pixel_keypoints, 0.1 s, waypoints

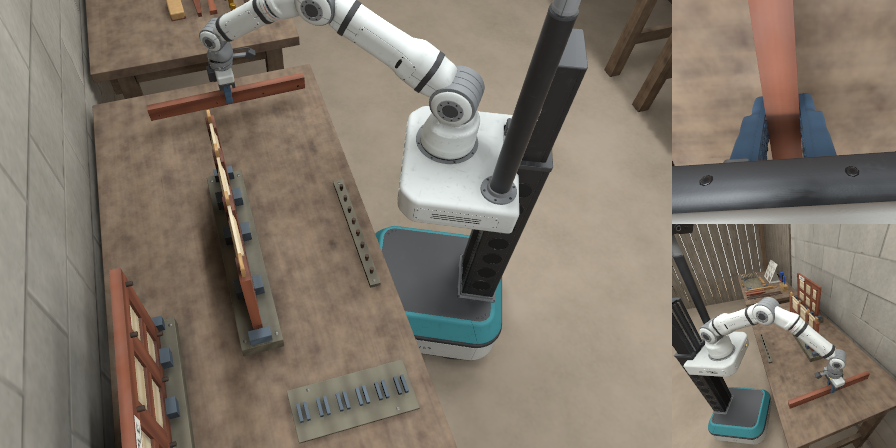R -329 -391 1796, 0 57 82, 29 79 -54, 22. Base. Camera 1334, 0 -57 -82

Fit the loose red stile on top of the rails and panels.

R385260498391301497392311500 B501500500
